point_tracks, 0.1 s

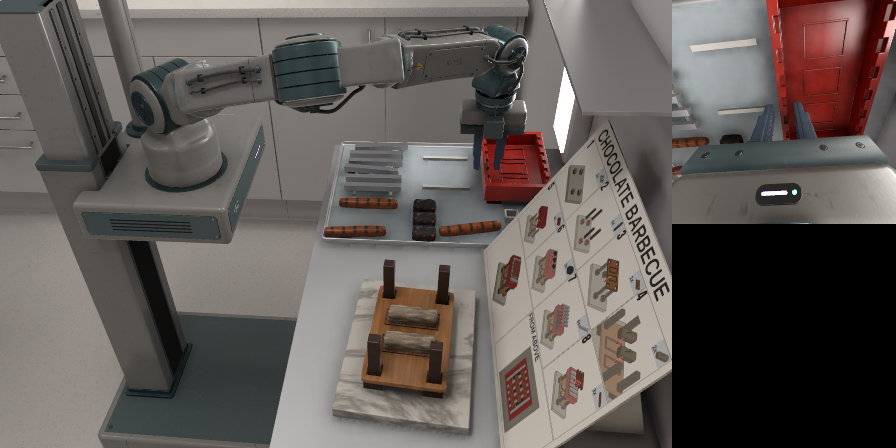R 284 -117 1221, 4 77 63, 99 4 -12, 26. Base. Camera 1637, -5 -77 -63
0: (492.9, 104.3, 1.145)
1: (473.4, 160.6, 1.223)
2: (498.4, 161.4, 1.218)
base: (0.000, 0.000, 0.000)

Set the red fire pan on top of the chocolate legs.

0: (491.9, 111.8, 1.154)
1: (472.7, 167.2, 1.233)
2: (497.5, 168.0, 1.227)
